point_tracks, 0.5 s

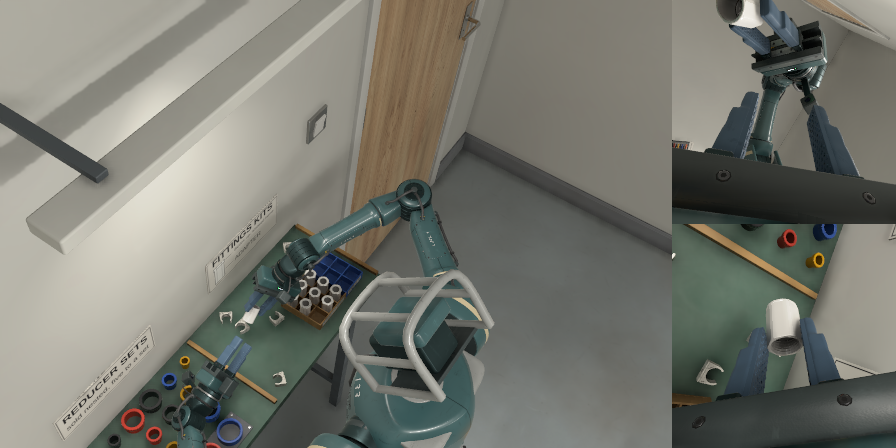R -201 210 1837, -59 66 46, -78 -33 -53, 29. L -224 288 1746, 55 -80 25, -28 -46 -84, 45. Base. Camera 1764, 8 -61 -78
0: (281.2, 276.9, 1.781)
1: (262.7, 309.9, 1.849)
2: (246.1, 304.6, 1.824)
10: (210.4, 387.8, 1.717)
11: (235.0, 340.3, 1.719)
12: (245.7, 349.0, 1.773)
base: (0.000, 0.000, 0.000)

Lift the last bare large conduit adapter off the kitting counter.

0: (294.6, 282.3, 1.753)
1: (266.1, 320.7, 1.783)
2: (253.2, 311.8, 1.760)
10: (210.4, 387.8, 1.717)
11: (235.0, 340.3, 1.719)
12: (245.7, 348.9, 1.773)
